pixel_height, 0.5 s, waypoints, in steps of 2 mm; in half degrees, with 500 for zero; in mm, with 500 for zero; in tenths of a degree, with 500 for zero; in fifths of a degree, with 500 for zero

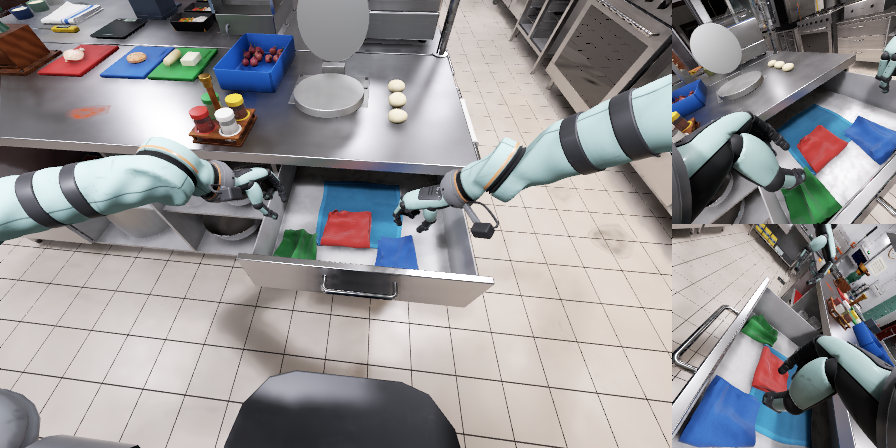R 146 440 303, 1 100 0, -92 0 40, 17, tips 13 19 105, 13 61 105, 5 37 62. L -120 394 319, 41 91 -13, -28 -1 -96, 18, tips 13 -18 104, 13 -61 105, 6 -36 63. Base. Head 6 46. Camera 1326, -1 82 57, 100 2 0

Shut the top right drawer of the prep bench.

R417243440507491499487t500509500i500490500m500500500 L277205466499499500501t500501500i499500500m500500500 B500500500 E505498
